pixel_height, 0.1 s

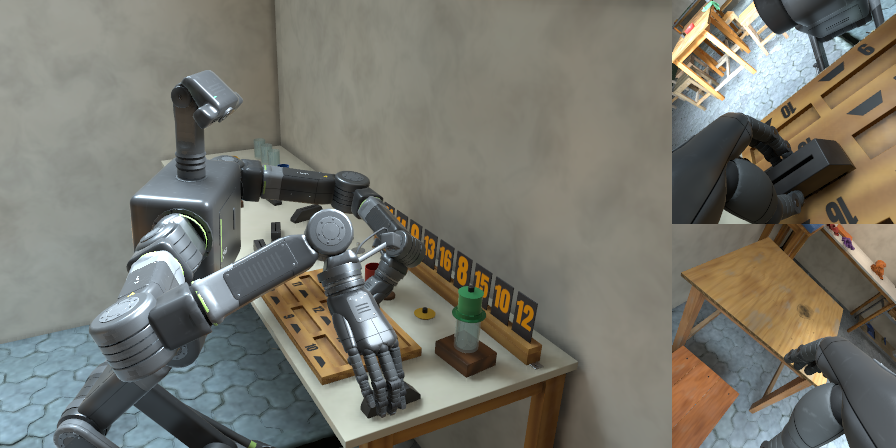R 52 559 720, 1 100 1, 50 0 -86, 96, tips 15 -12 123, 21 106 124, 4 106 125, -13 107 122, -28 104 102. L 53 793 1210, -1 100 -1, 91 1 41, 27, tips 15 -24 124, 24 -66 125, 7 -66 126, -10 -42 56, -22 -42 51. Base. Camera 850, 0 40 92, 100 1 0

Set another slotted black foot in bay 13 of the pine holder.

R373379290500500500500 L359330051500500500485t502482496i499508498m499509497r499500501l500500500 B500500500
